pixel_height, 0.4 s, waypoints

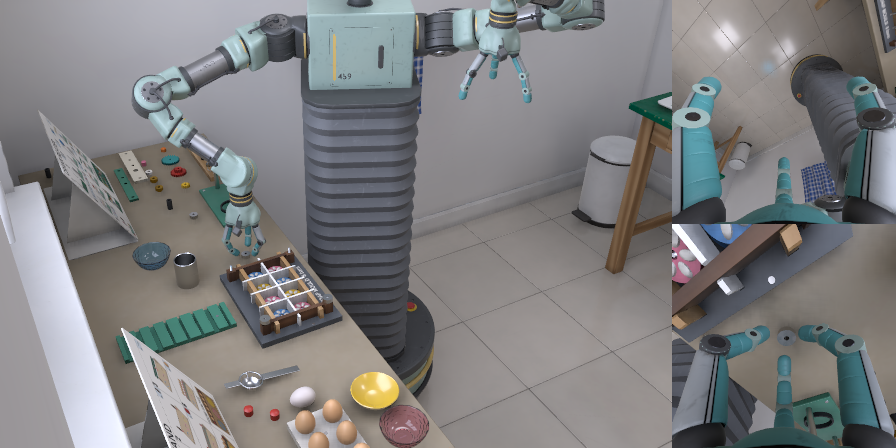R -252 1167 1596, 0 100 0, -84 1 55, 39, tips 0 -27 147, 24 14 147, -23 14 146. L 358 694 1564, 0 100 0, -93 0 -37, 142, tips 0 82 147, 71 -41 147, -71 -41 147. Base. Camera 1200, 0 56 83, 100 1 0

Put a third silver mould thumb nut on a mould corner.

R245252015501499501486t500509500i493496500m504497500 L493087506 B500500500
